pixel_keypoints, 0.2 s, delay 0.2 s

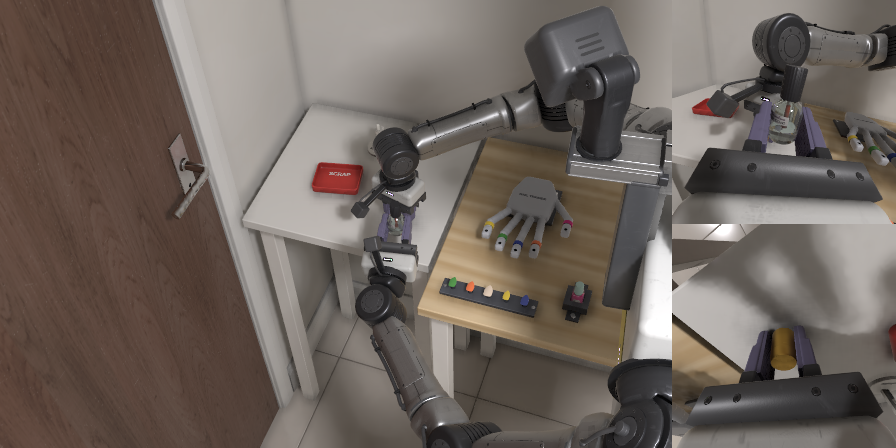R 130 -19 1775, 11 65 75, -78 -41 47, 26. L 113 2 1633, 19 -87 46, 97 10 -22, 31. Base. Camera 2131, -11 -65 -75

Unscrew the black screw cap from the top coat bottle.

R560423501575494499551476503 L549586500565501502554499498 B500500500
